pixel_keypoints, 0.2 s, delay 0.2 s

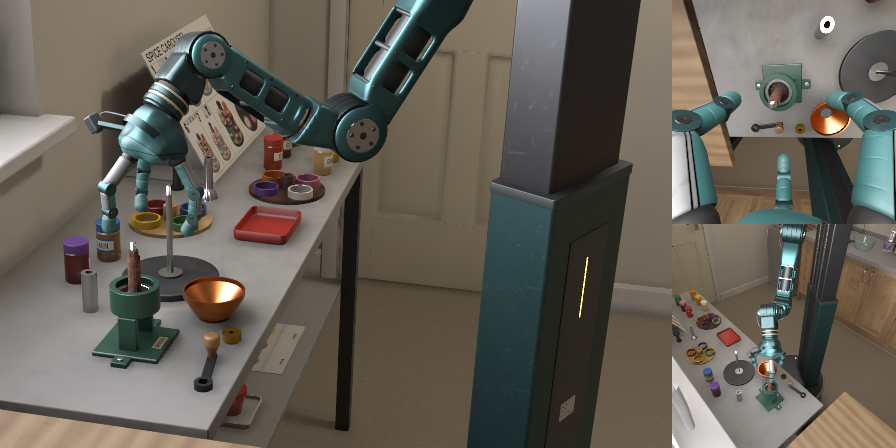R -269 -10 1536, -15 94 32, 69 -13 72, 107, tips 0 -62 153, 54 31 152, -53 31 152. Base. Camera 774, 4 -93 -38

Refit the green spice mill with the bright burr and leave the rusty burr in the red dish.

R295387489260526494335490494t500500500i500501500m500500500 B500500500
